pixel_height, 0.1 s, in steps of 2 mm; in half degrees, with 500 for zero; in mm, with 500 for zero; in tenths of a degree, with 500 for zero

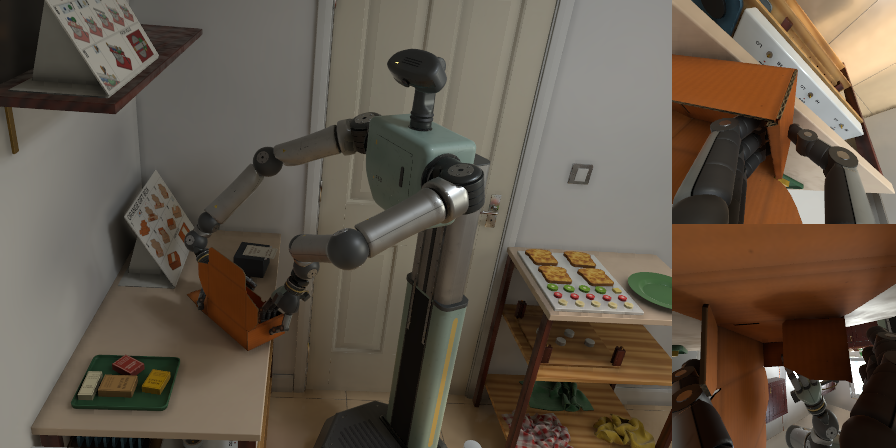R -261 1078 1587, 57 54 -62, 74 -1 67, 126, tips 0 -97 130, 23 92 135, 0 92 135, -23 93 134. L -111 1074 1444, -41 91 -9, 62 20 -76, 4, tips 0 12 143, 23 -9 144, 0 -9 145, -23 -10 146. Base. Camera 1972, 4 44 90, 100 -8 0

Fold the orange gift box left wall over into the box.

R228298447500500500500t500497497i500503498m500502498r500501499 L269327449500500500496t500480491i500510496m500510496r500513494 B500500500
